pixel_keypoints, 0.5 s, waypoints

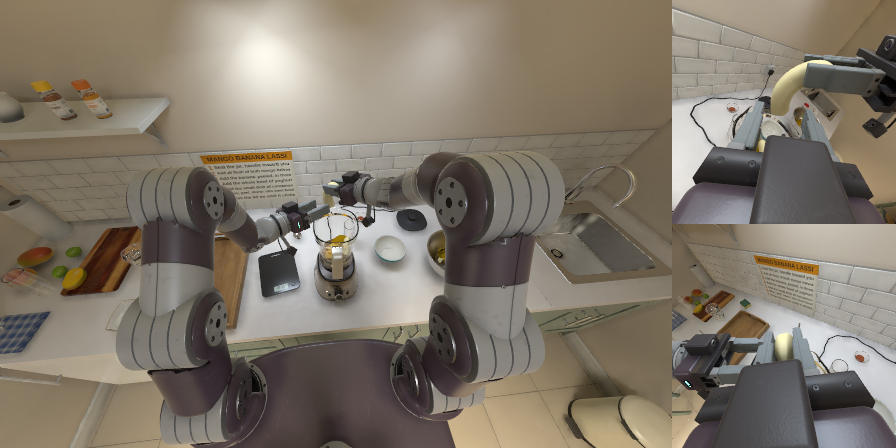R -13 -112 666, -65 -20 73, 70 -54 47, 25. L -53 -53 693, 73 -39 56, 67 28 -69, 55. Base. Head -6 49. Camera 1863, 0 -65 -76

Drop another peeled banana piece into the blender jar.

R524448500490447504499439497 L462484539500468546486459529 B500501500
